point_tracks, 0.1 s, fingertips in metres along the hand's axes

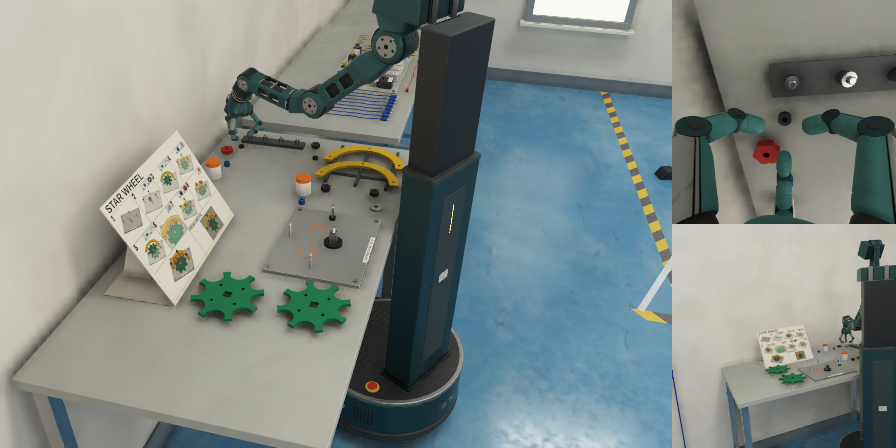R -337 -309 2259, -2 83 56, 69 41 -59, 46, tips 0 -32 136, 27 15 136, -27 15 136. Base. Camera 1053, 2 -83 -56
0: (237.6, 104.1, 2.192)
1: (234.2, 132.8, 2.278)
2: (245.4, 138.9, 2.239)
3 thumb: (0.000, -0.032, 0.136)
4 index: (0.027, 0.015, 0.136)
5 middle: (-0.027, 0.015, 0.136)
base: (0.000, 0.000, 0.000)

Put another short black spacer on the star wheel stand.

0: (238.3, 107.1, 2.199)
1: (234.6, 135.6, 2.284)
2: (246.1, 141.7, 2.246)
